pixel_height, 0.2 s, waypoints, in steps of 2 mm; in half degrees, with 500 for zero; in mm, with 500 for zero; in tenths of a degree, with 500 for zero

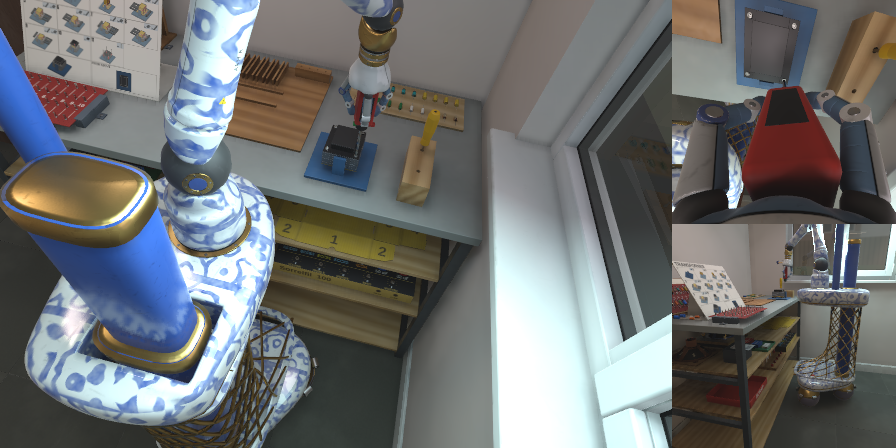R 121 560 772, 2 99 10, 84 4 -54, 36, tips 0 -27 145, 29 15 146, -13 12 143. Base. Camera 1628, 8 78 62, 99 -10 0

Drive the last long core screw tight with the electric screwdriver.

R362114535500486500485t499524489i468479482m521488485 B500500500
